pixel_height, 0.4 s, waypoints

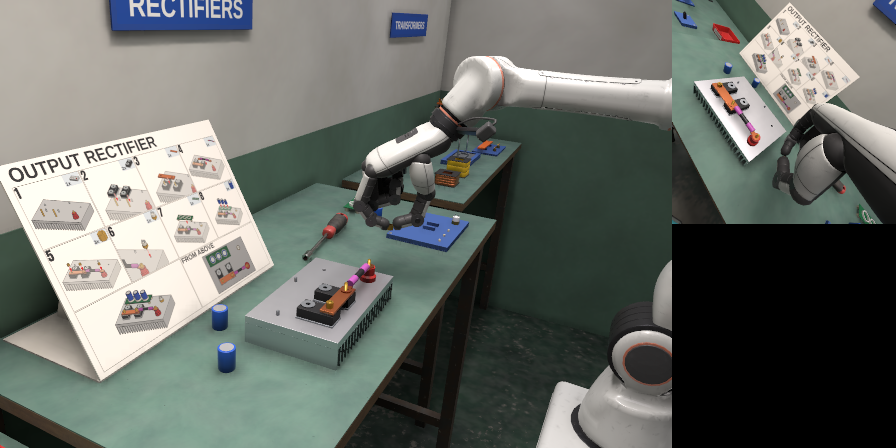R 118 360 927, 1 100 2, -100 1 2, 0, tips 25 53 154, 27 79 156, 9 64 89, -14 60 79, -31 59 72. Base. Camera 476, 2 36 93, 100 -6 0

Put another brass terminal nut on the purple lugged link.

R372245104498473501500t501504498i500497498m500500500r500500500l501500501
